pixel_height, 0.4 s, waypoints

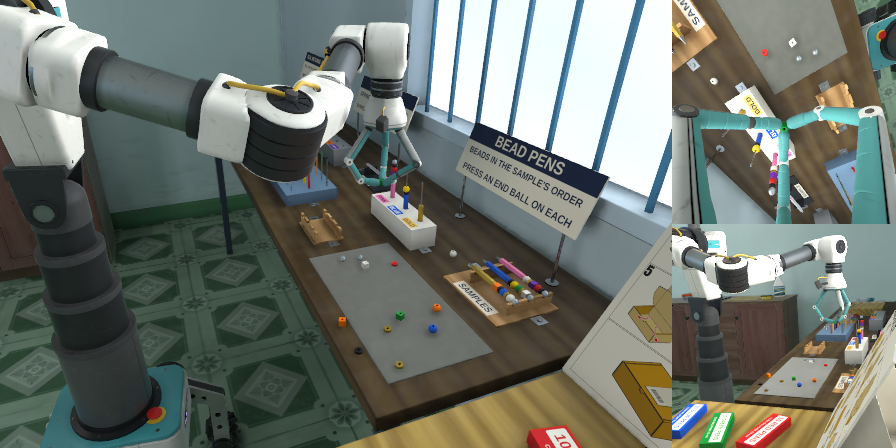R 93 398 901, -1 100 0, -78 0 63, 9, tips 0 -10 166, 10 6 167, -10 6 167. Base. Camera 506, 0 46 89, 100 0 0

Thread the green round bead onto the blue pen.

R403170137500501499491t500503498i495498497m505497497 B500500500
